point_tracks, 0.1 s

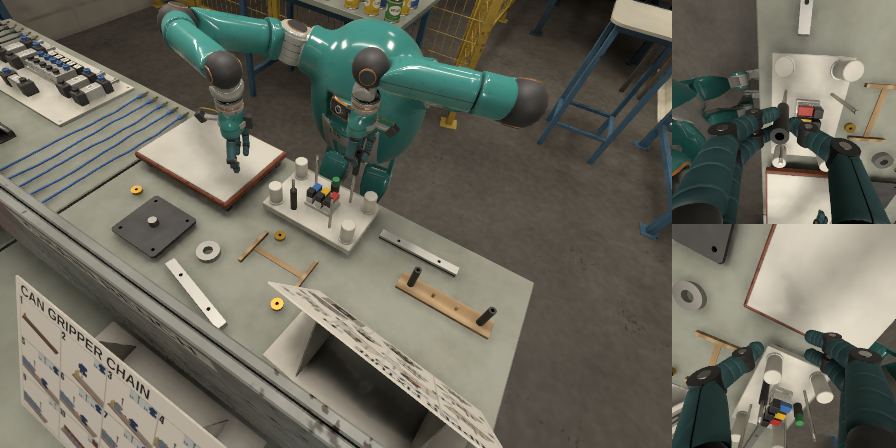R -247 -166 880, -9 61 79, 3 -79 61, 45, tips 0 -31 146, 12 31 147, -12 31 147. L 52 -161 850, -6 58 81, -52 67 -52, 7, tips 0 12 145, 12 -12 146, -12 -12 147. Base. Camera 765, 8 -61 -79
0: (230.9, 117.5, 0.785)
1: (235.1, 166.4, 0.860)
2: (240.3, 149.1, 0.899)
3: (0.000, -0.031, 0.146)
4: (0.012, 0.031, 0.147)
5: (-0.012, 0.031, 0.147)
10: (362.1, 116.9, 0.752)
11: (353.3, 160.7, 0.843)
12: (358.7, 154.4, 0.857)
13: (0.000, 0.012, 0.145)
14: (0.012, -0.012, 0.146)
15: (-0.012, -0.012, 0.147)
base: (0.000, 0.000, 0.000)

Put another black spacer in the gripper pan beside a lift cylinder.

5: (-0.012, 0.032, 0.146)
10: (361.9, 118.7, 0.756)
11: (353.9, 161.2, 0.848)
12: (357.9, 156.6, 0.859)
13: (0.000, 0.004, 0.142)
14: (0.012, -0.006, 0.144)
15: (-0.012, -0.006, 0.144)
